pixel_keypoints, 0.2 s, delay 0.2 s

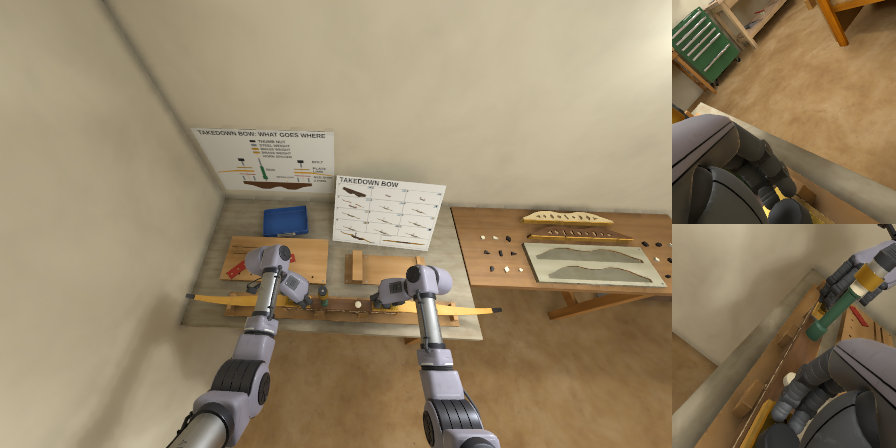R 174 275 837, 1 54 84, -100 0 2, 40, tips 15 19 124, 23 74 125, 5 74 125, -11 40 65, -27 38 59. L -136 264 845, 0 52 85, -87 -42 25, 40, tips 15 -19 124, 23 -74 125, 5 -74 125, -11 -40 65, -27 -38 59. Base. Head 0 58. Camera 968, 0 -53 -85

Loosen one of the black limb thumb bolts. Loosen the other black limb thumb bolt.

R555602499555625487544609510t500505500i500496500m500495500r500500501l500500500 L455595499459601505462621492t500495500i500505500m500505501r500500501l500500500 B500500500
